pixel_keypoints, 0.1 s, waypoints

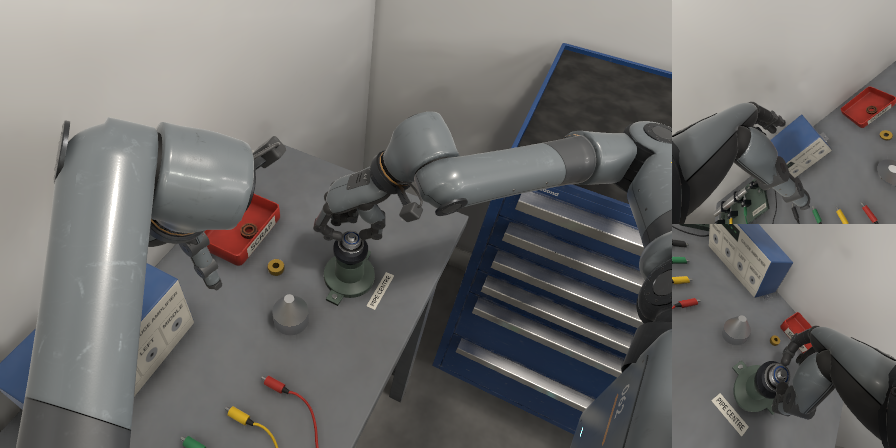R 24 21 865, 6 66 75, -97 -13 19, 14, tips 16 25 109, 26 66 109, 6 45 63, -14 43 57. L -185 35 597, -2 64 77, 85 42 -33, 96, tips 17 13 122, 29 -106 123, 6 -107 125, -18 -107 121. Base. Camera 1633, 1 -64 -77

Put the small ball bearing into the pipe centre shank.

R508449504519520512507524503t506529484i498474484m500500501r500499500 L307432501 B500500501
